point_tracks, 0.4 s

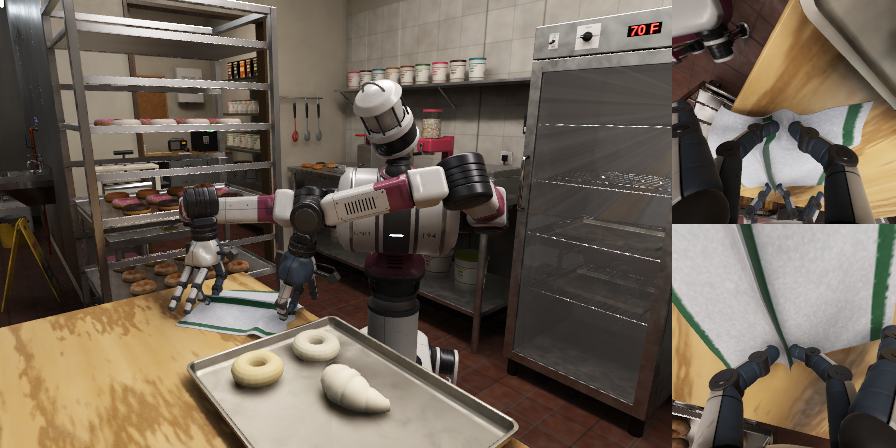R -304 176 1076, 3 97 22, -42 22 -88, 10, tips 0 -14 144, 23 102 130, 0 13 146, -23 101 131. L -110 196 996, -24 92 31, -36 21 -91, 9, tips 0 14 144, 23 -99 132, 0 -13 146, -23 -99 132. Camera 1350, 0 -97 -24
0: (204.9, 248.0, 1.049)
1: (213.9, 293.3, 1.089)
2: (205.7, 297.8, 1.063)
3: (0.000, -0.014, 0.144)
4: (0.023, 0.102, 0.130)
5: (0.000, 0.013, 0.146)
6: (-0.023, 0.101, 0.131)
10: (297.3, 262.5, 0.959)
11: (283.1, 312.8, 0.983)
12: (289.1, 307.7, 1.009)
13: (0.000, 0.014, 0.144)
14: (0.023, -0.099, 0.132)
15: (0.000, -0.013, 0.146)
16: (-0.023, -0.099, 0.132)

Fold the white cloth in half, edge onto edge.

0: (204.6, 247.8, 1.048)
1: (221.4, 289.0, 1.114)
2: (196.8, 302.3, 1.036)
3: (0.000, -0.048, 0.144)
4: (0.023, 0.102, 0.129)
5: (0.000, 0.046, 0.145)
6: (-0.023, 0.103, 0.129)
10: (296.6, 262.0, 0.958)
11: (276.2, 317.9, 0.955)
12: (294.4, 302.3, 1.036)
13: (0.000, 0.048, 0.144)
14: (0.023, -0.101, 0.130)
15: (0.000, -0.047, 0.146)
16: (-0.023, -0.102, 0.129)
